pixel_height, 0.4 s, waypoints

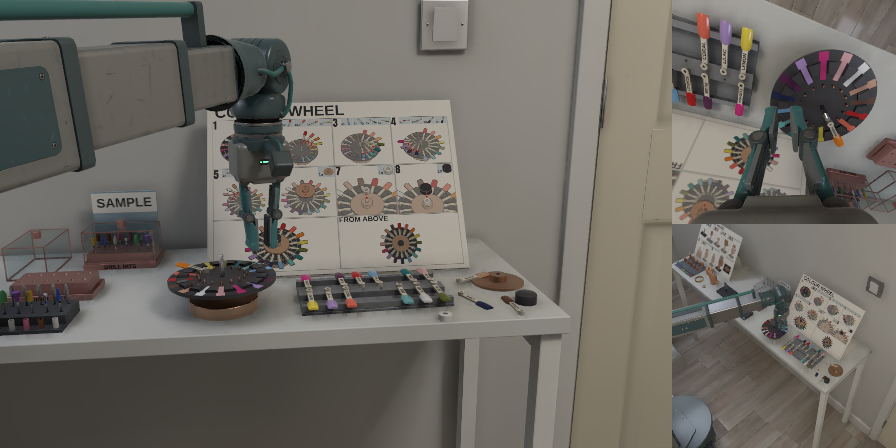R -106 225 803, -2 100 4, -90 0 -44, 13. Base. Camera 323, 0 25 97, 100 1 0

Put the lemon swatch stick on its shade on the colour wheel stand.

R309270054495536498500
